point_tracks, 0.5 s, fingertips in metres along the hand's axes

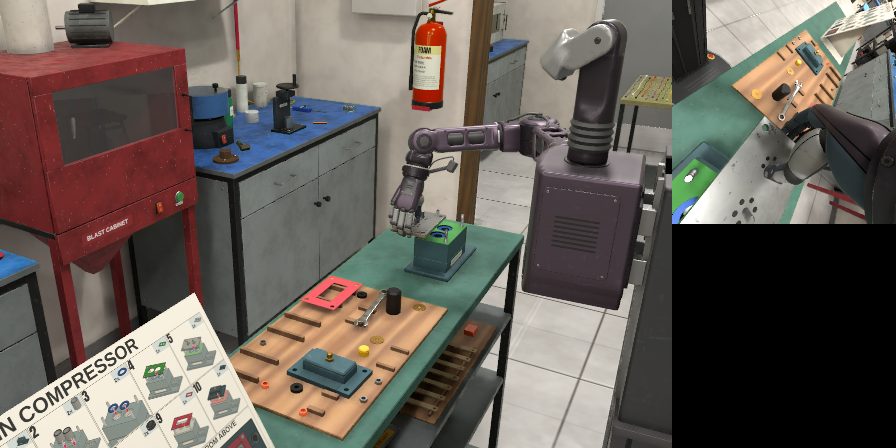R 183 5 1586, 9 79 61, -48 57 -66, 46, tips 12 11 105, 17 69 105, 3 69 105, -10 69 102, -23 65 92. Base. Camera 775, 0 -92 -39
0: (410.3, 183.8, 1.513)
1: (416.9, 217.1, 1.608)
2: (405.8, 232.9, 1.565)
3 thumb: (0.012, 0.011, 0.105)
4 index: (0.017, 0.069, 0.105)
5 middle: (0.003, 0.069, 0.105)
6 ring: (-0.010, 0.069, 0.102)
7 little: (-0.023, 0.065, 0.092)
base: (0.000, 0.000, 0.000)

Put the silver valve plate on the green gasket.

0: (423.1, 179.1, 1.542)
1: (427.9, 213.4, 1.632)
2: (419.8, 225.4, 1.599)
3 thumb: (0.014, 0.043, 0.096)
4 index: (0.017, 0.050, 0.102)
5 middle: (0.004, 0.058, 0.103)
6 ring: (-0.011, 0.064, 0.101)
